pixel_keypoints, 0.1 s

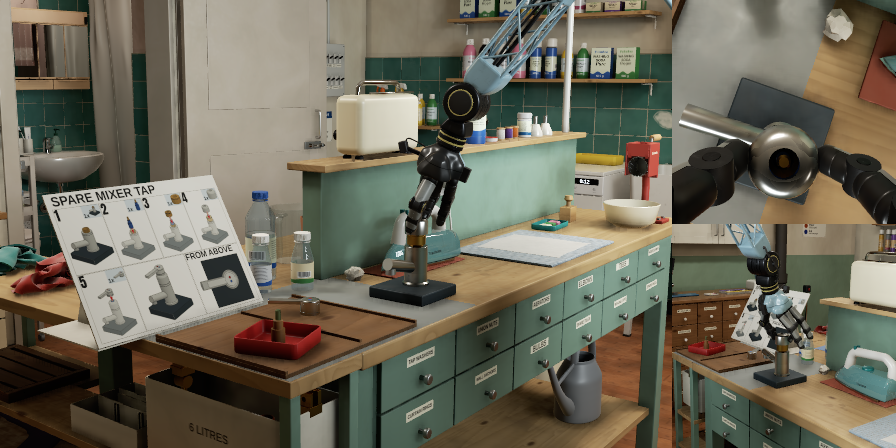R 179 -9 1884, -34 88 32, 38 -19 91, 43, tips 0 -35 175, 30 95 176, 0 32 178, -30 95 176. Camera 482, 0 -99 -17

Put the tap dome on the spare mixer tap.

R601423500577500504583493497t500523493i500500500m500466487r500500500
